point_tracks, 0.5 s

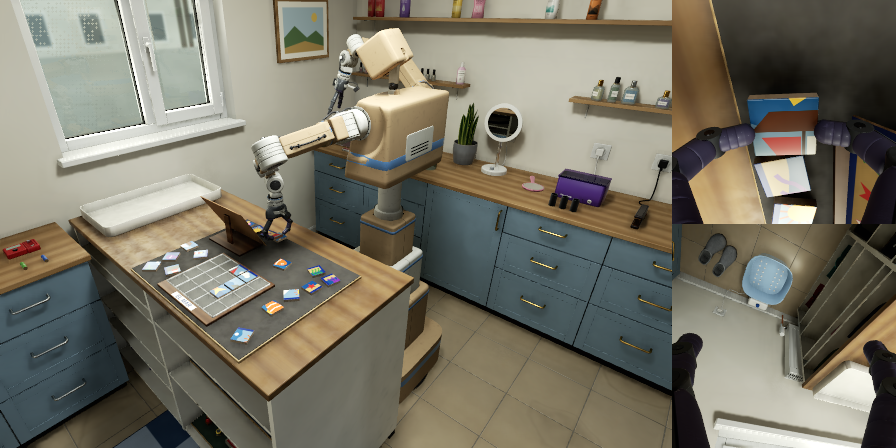R -7 -555 1942, -27 80 54, -32 45 -83, 126, tips 0 -74 146, 0 74 147. L -229 52 1599, 0 88 47, -71 33 -62, 42, tips 0 30 131, 0 -29 131. Base. Camera 1675, 0 -88 -47
0: (340.5, 83.2, 1.878)
1: (338.3, 104.6, 2.003)
2: (328.4, 111.0, 1.881)
3: (0.000, -0.074, 0.146)
4: (0.000, 0.074, 0.147)
10: (275.2, 209.0, 1.543)
11: (270.9, 239.0, 1.580)
12: (283.6, 233.4, 1.619)
13: (0.000, 0.030, 0.131)
14: (0.000, -0.029, 0.131)
base: (0.000, 0.000, 0.000)

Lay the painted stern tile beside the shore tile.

0: (340.7, 83.1, 1.877)
1: (338.5, 104.6, 2.002)
2: (328.6, 111.0, 1.880)
10: (274.7, 215.5, 1.444)
11: (270.5, 245.1, 1.495)
12: (283.3, 243.3, 1.506)
13: (0.000, 0.012, 0.121)
14: (0.000, -0.003, 0.117)
